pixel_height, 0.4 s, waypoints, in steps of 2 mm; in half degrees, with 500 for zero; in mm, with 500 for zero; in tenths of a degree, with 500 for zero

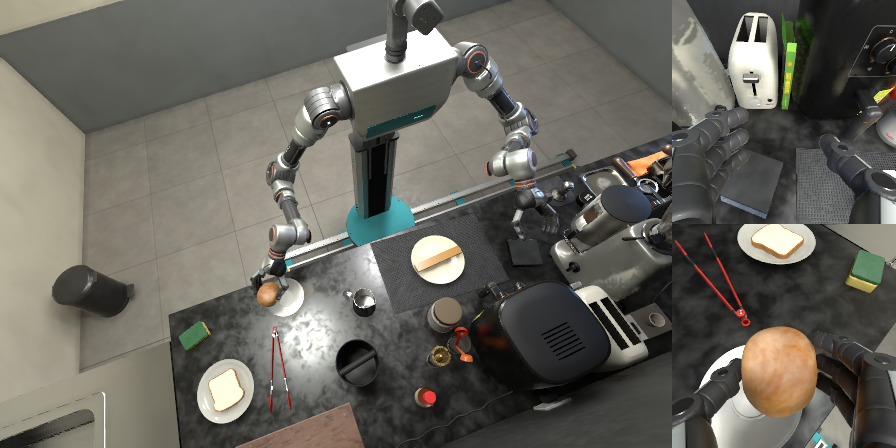R -360 1169 346, -35 70 -62, -92 -12 38, 65, tips 0 -46 145, 23 35 146, 0 36 146, -23 36 146. L 553 1041 480, 21 56 -80, -97 0 -25, 70, tips 0 44 145, 23 -42 147, 0 -43 147, -23 -42 147. Base. Camera 2172, -8 88 46, 100 9 0

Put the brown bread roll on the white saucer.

R281291493501508500496t500502500i500499500m500499500r500498500 L535231565500500500501t500501500i500500500m500499500r500500500 B500500500
